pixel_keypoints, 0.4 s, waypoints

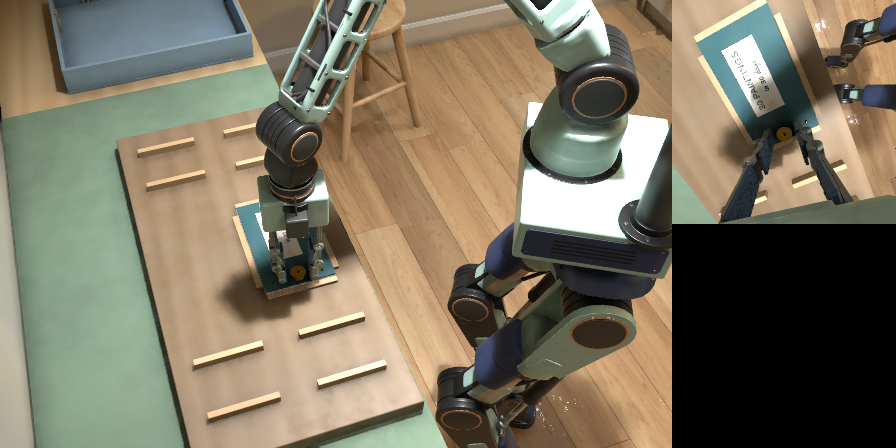R -60 67 1264, 0 66 75, 99 -12 10, 36. Camera 1052, 0 -66 -75

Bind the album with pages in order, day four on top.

R457486501451581490470545511
